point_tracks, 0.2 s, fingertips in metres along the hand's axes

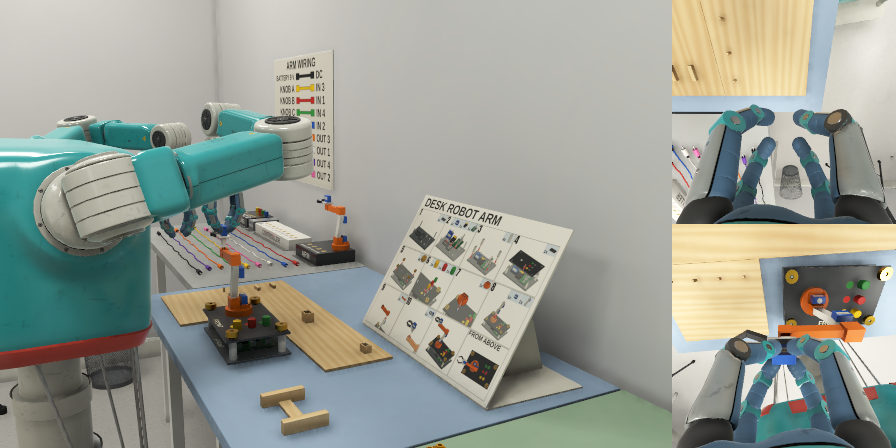R -228 5 1285, -1 99 11, -39 10 -92, 13, tips 0 -13 122, 13 0 122, 0 14 122, -14 0 123. L -368 15 1468, 1 97 24, -34 23 -91, 29, tips 0 21 123, 21 0 123, 0 -22 123, -21 0 123. Base. Camera 450, -1 -98 -19
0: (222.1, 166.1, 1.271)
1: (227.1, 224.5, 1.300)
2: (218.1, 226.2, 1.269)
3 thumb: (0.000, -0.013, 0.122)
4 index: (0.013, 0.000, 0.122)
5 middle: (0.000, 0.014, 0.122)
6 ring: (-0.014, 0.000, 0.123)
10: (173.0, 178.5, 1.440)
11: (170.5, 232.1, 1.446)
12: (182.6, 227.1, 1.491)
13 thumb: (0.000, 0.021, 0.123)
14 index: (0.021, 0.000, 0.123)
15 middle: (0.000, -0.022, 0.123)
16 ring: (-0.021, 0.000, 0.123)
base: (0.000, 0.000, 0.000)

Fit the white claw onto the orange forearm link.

0: (222.6, 167.9, 1.273)
1: (225.6, 226.6, 1.295)
2: (220.2, 227.6, 1.276)
3 thumb: (0.000, 0.006, 0.109)
4 index: (-0.017, 0.001, 0.099)
5 middle: (-0.002, -0.017, 0.098)
6 ring: (0.018, 0.001, 0.098)
10: (172.9, 178.5, 1.440)
11: (170.5, 232.1, 1.446)
12: (182.6, 227.1, 1.491)
14 index: (0.022, 0.000, 0.123)
15 middle: (0.000, -0.021, 0.123)
